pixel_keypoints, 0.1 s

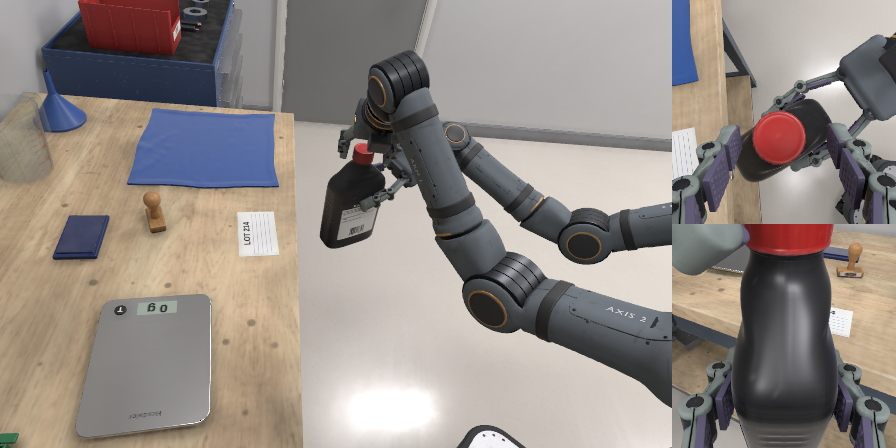R 46 -62 882, -85 49 -19, -50 -63 59, 57. L 55 -130 805, -12 26 96, 99 11 10, 68. Camera 1537, 14 -73 -67

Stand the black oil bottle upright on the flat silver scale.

R560382462512430474501406465 L537307469534349484488352458
